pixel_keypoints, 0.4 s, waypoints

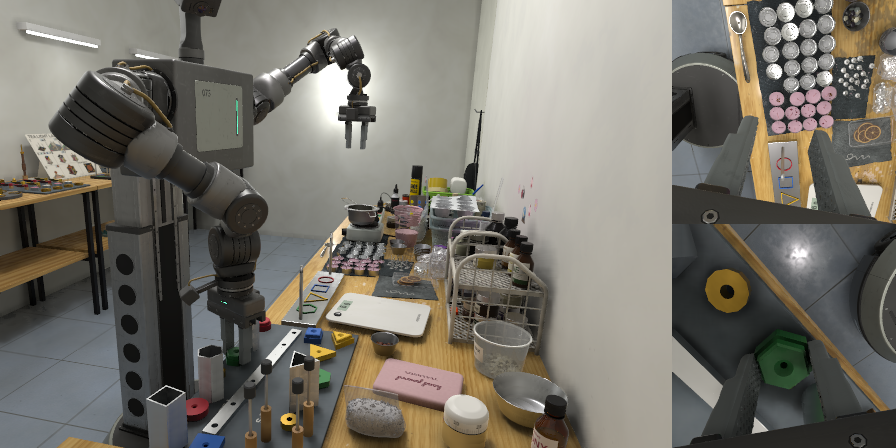R -184 237 831, -3 97 23, -76 -17 62, 37. L 63 -251 1425, -4 97 24, 87 15 -47, 40. Base. Camera 461, 4 -97 -24

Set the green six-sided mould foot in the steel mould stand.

R399552483408651487392640480 L520323500 B500500500
